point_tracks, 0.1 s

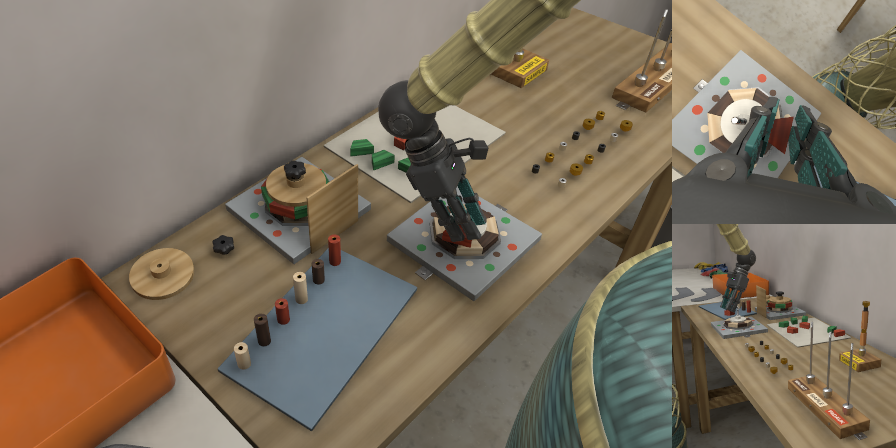R 217 -1 1070, 48 74 47, -40 66 -63, 25. Camera 865, -2 -70 -71
0: (435.9, 166.5, 1.013)
1: (468.4, 213.8, 1.084)
2: (461.2, 231.6, 1.056)

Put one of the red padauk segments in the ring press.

0: (436.3, 167.8, 1.016)
1: (468.2, 216.1, 1.085)
2: (462.0, 231.3, 1.060)
